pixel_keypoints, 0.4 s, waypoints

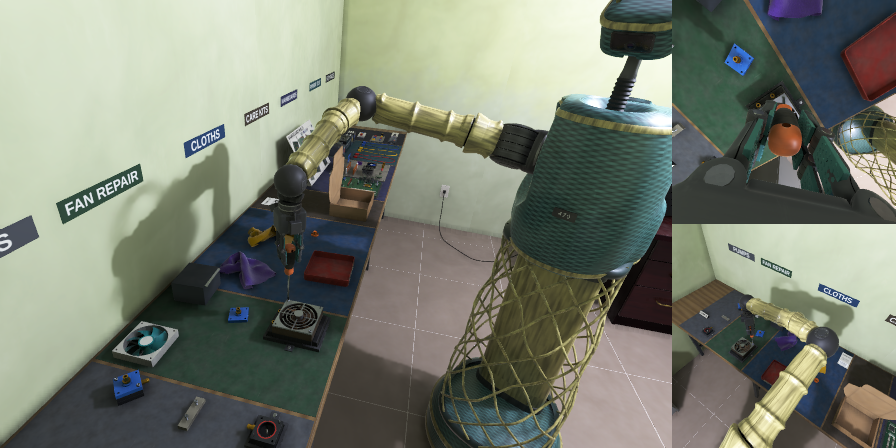R -136 88 1120, -7 88 48, 90 -15 42, 31. Base. Camera 858, 6 -87 -48

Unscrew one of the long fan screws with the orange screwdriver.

R453490503452547504454541501 B500500500
